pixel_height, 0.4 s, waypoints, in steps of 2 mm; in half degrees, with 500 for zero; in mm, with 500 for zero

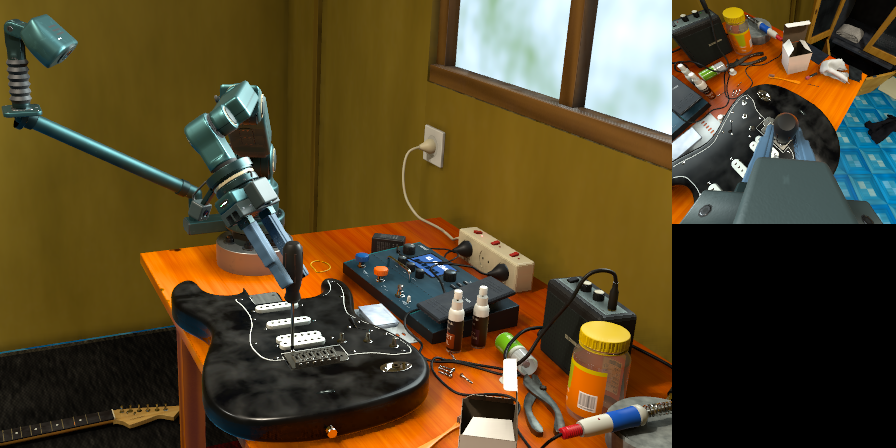R -47 468 1089, 55 75 -36, -56 1 -83, 26. Camera 1359, 1 34 94, 100 -3 0

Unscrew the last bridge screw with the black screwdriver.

R292270448501544502474
